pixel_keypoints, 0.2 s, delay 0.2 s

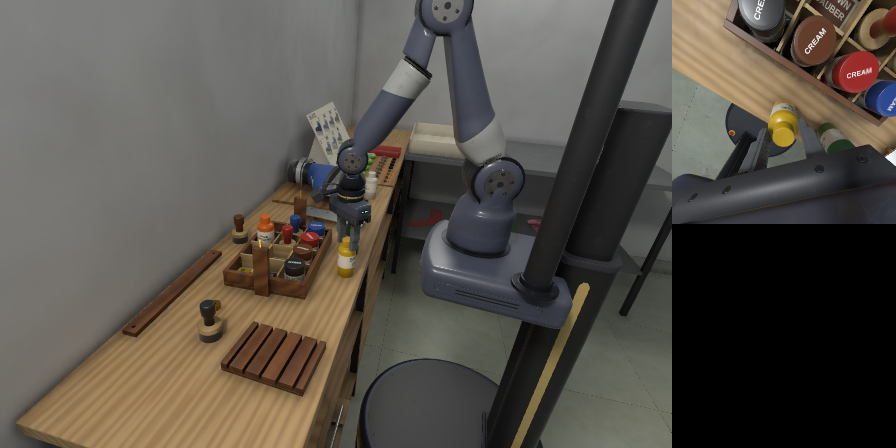R 29 45 950, -4 89 45, -58 -39 71, 40. Base. Camera 564, 5 -89 -45

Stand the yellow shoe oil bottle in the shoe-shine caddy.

R513460500513527515507522485 B500500500
